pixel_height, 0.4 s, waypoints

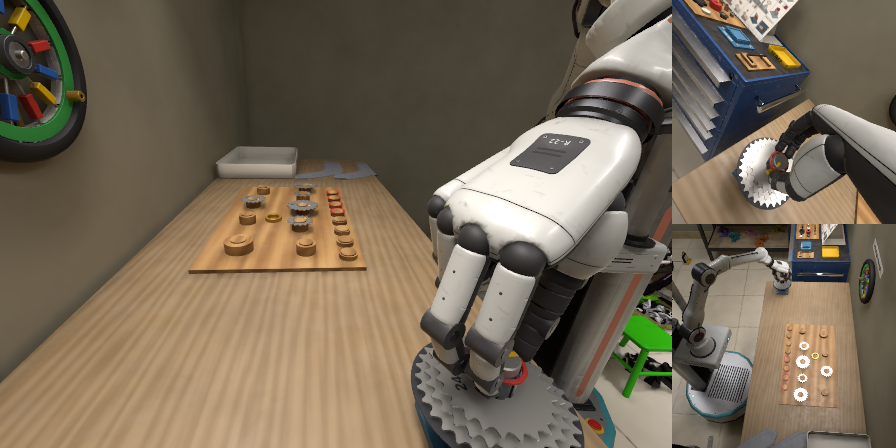R 147 197 195, 0 100 0, -89 0 -45, 35, tips 22 38 177, 33 95 178, 9 93 177, -14 61 80, -31 59 72. Base. Camera 319, 1 39 92, 100 -3 0

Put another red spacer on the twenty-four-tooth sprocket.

R496360111500500500503t500498500i500501500m500501500r499500501l501500500
